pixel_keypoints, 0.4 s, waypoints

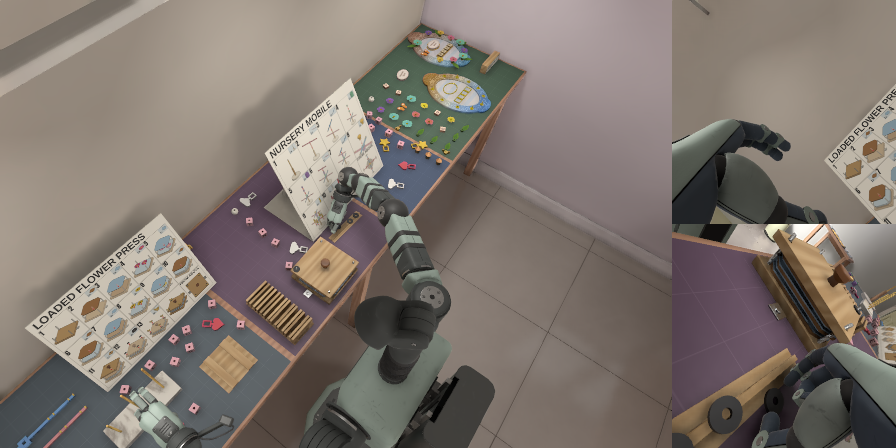R 6 10 1657, -4 54 84, -43 75 -50, 19, tips 13 17 91, 14 62 92, 5 37 63, -8 33 55. L -388 379 950, -60 1 80, 54 74 40, 63, tips 12 -1 105, 20 -77 105, 5 -77 106, -8 -34 55. Base. Camera 1407, 4 -53 -84

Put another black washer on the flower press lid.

R502476502502500501499508504t500502500i500499501m500500499r500501499 L333796499331786501301748499t500500500i500500500m500500500r500500500 B500500500
